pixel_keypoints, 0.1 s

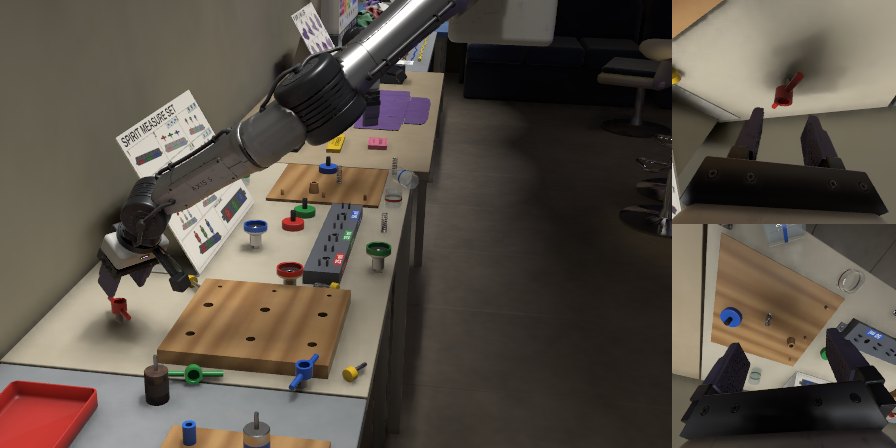R 58 -261 2098, -2 93 36, 45 33 -83, 94. L -355 92 1444, -39 68 62, -67 25 -70, 48. Base. Camera 701, 2 -93 -36

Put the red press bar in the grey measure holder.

R524264500 L304514506270595506303577506 B500500500
